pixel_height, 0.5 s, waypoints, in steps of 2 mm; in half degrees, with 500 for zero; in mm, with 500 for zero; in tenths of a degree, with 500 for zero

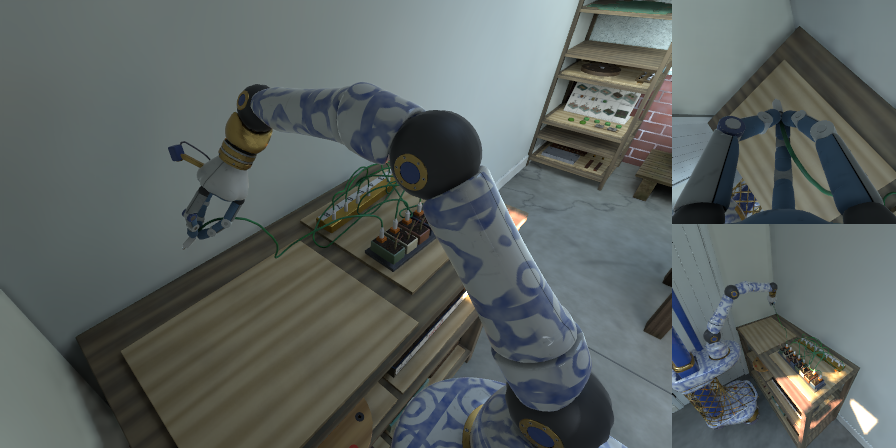R -266 421 517, -54 80 -25, 36 49 79, 1, tips 0 -13 147, 5 2 148, -6 2 148. Base. Camera 1537, -2 63 78, 100 3 0

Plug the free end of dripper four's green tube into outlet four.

R199229558500500500503t500512494i483491488m518491488 B500493500
